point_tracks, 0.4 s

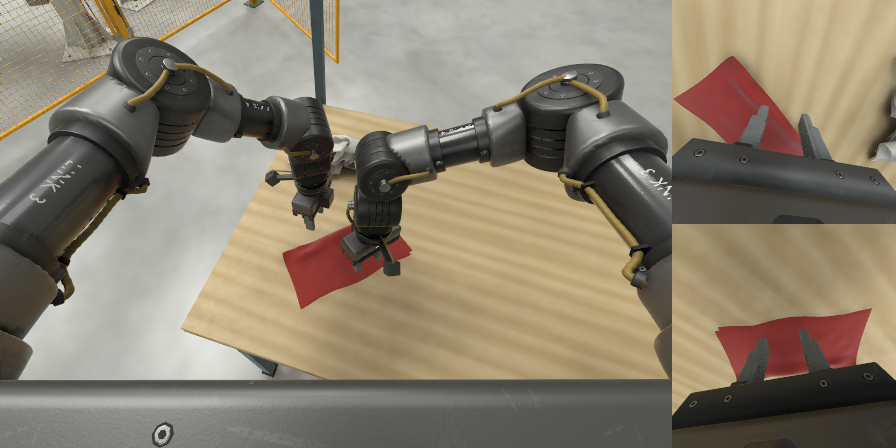R 67 80 719, 0 53 85, -84 47 -29, 43. L -51 -17 799, 0 53 85, 36 -79 49, 43. Base. Head 0 58. Camera 747, 0 -53 -85
0: (370.9, 231.5, 0.617)
1: (377.5, 252.4, 0.728)
2: (354.1, 266.8, 0.710)
10: (310.7, 185.0, 0.697)
11: (318.8, 206.3, 0.814)
12: (308.6, 226.4, 0.784)
base: (0.000, 0.000, 0.000)
head: (-0.002, 1.012)

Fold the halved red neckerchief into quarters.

0: (367.6, 236.5, 0.621)
1: (375.7, 256.3, 0.732)
2: (350.3, 271.2, 0.713)
10: (323.3, 180.9, 0.700)
11: (333.2, 203.4, 0.817)
12: (315.8, 222.0, 0.787)
base: (0.000, 0.000, -0.001)
